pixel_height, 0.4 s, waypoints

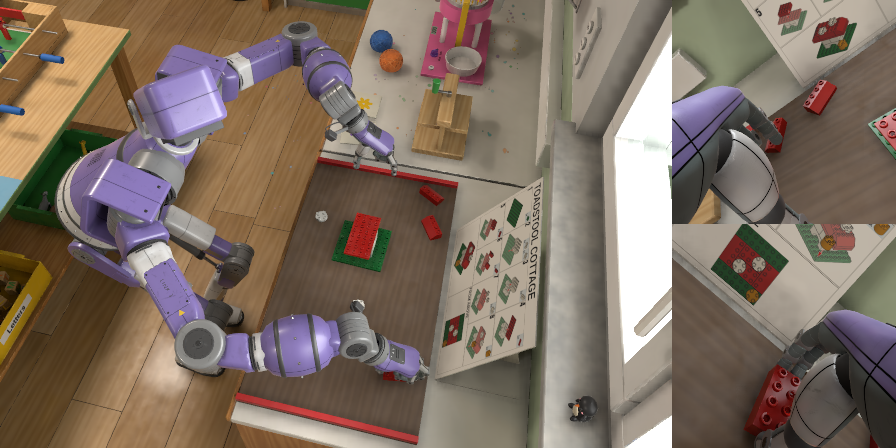R 143 1260 500, 0 100 0, 100 0 -9, 60, tips 15 10 124, 24 84 125, 6 85 125, -10 40 66. L 107 1160 1004, 0 100 0, -97 0 24, 56, tips 15 2 125, 15 -95 125, 6 -43 74, -10 -40 66. Base. Camera 1290, 0 81 58, 100 0 0

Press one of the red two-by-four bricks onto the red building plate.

R395358050501499499483t502543489i498477497m500478495r500500495 L374167131501500500499t500500500i500500500m500499499r500500500 B500500500
